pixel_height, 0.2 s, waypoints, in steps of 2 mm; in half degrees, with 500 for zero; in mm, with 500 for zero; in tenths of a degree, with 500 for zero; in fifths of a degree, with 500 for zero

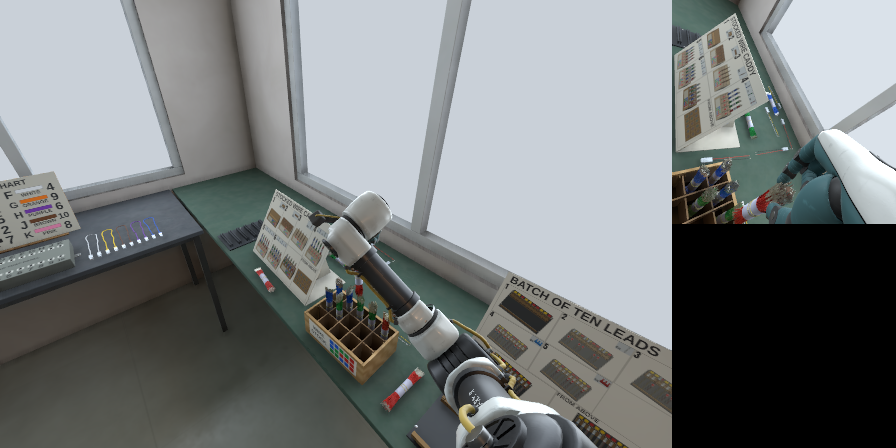R 54 458 590, 1 100 7, 7 -7 99, 10, tips 15 29 124, 15 63 126, 7 45 62, -10 42 57, -22 42 51. Base. Head -40 32. Camera 1574, 0 53 85, 100 0 0

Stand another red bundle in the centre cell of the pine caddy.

R351259551493495501490t501518494i503482494m500500500r500500500l501499500 B500500500 E501500
